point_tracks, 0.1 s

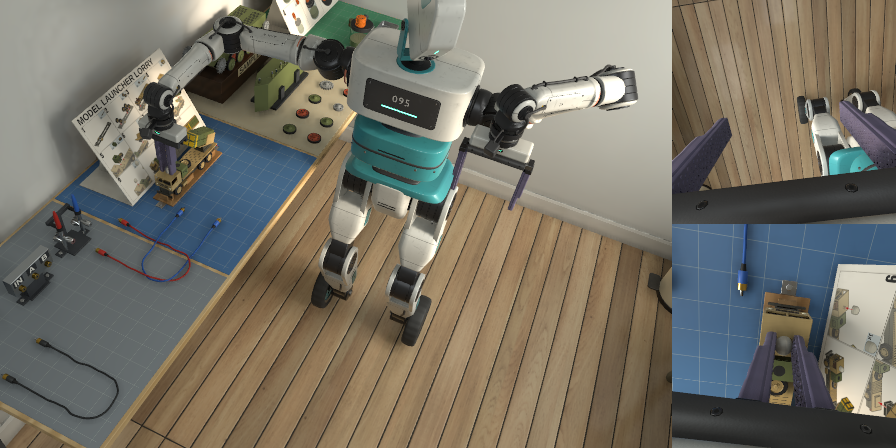R -494 -164 1860, -10 67 73, -90 -37 22, 19. L 343 -72 1474, -9 67 74, -91 -36 22, 128. Base. Camera 2191, 9 -67 -74
0: (162.8, 135.7, 1.772)
1: (172.6, 169.5, 1.856)
2: (161.5, 164.9, 1.864)
10: (496.3, 153.6, 1.385)
11: (452.0, 181.5, 1.490)
12: (512.9, 203.4, 1.458)
base: (0.000, 0.000, 0.000)

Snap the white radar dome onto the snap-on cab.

0: (162.8, 136.7, 1.775)
1: (171.4, 170.0, 1.859)
2: (162.9, 166.5, 1.866)
10: (496.0, 153.6, 1.385)
11: (451.8, 181.5, 1.489)
12: (512.7, 203.3, 1.457)
